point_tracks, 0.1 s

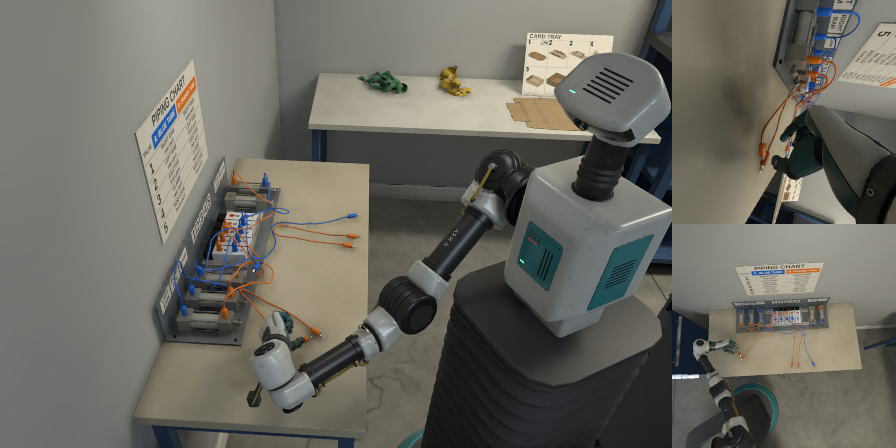R -100 265 1217, 54 13 83, -72 -44 54, 14, tips 15 26 124, 15 67 125, 7 44 74, -10 40 66, -21 38 59. Base. Camera 1864, 2 -79 -61
0: (259.0, 337.9, 1.118)
1: (297.6, 338.9, 1.208)
2: (288.0, 331.0, 1.226)
3: (0.015, 0.026, 0.124)
4: (0.015, 0.067, 0.125)
5: (0.007, 0.044, 0.074)
6: (-0.010, 0.040, 0.066)
7: (-0.021, 0.038, 0.059)
base: (0.000, 0.000, 0.000)

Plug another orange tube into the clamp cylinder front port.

0: (260.0, 337.8, 1.120)
1: (298.4, 338.8, 1.211)
2: (288.8, 331.0, 1.229)
3: (0.015, 0.027, 0.124)
6: (-0.010, 0.040, 0.065)
7: (-0.021, 0.039, 0.059)
